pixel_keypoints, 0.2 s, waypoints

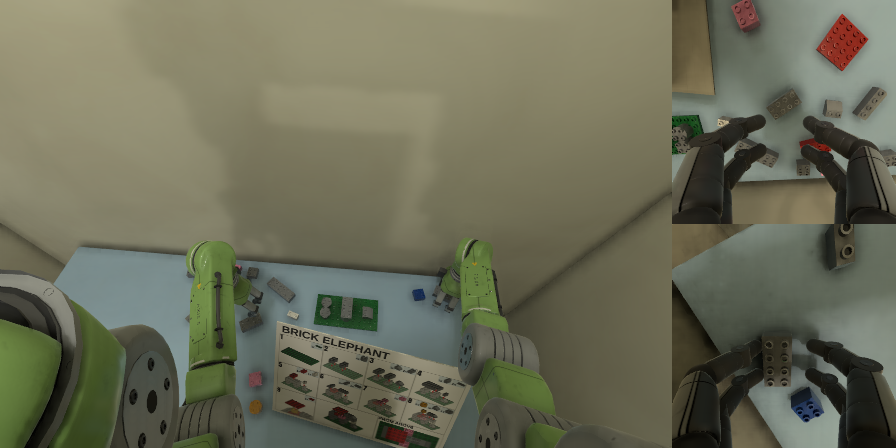R 340 223 955, 0 58 82, -45 73 -52, 47, tips 18 -31 146, 18 32 147, -18 32 147, -18 -32 147. L -254 220 829, 0 58 81, -98 -14 11, 39, tips 18 28 147, 18 -28 146, -18 -27 147, -18 28 146. Base. Camera 929, 0 -58 -81

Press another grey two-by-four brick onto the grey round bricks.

R619580500610593497604616502t500505500i500495500m500495500r500505500 L394592500395617501418622499t500500500i500500500m500501499r500500500 B500500500
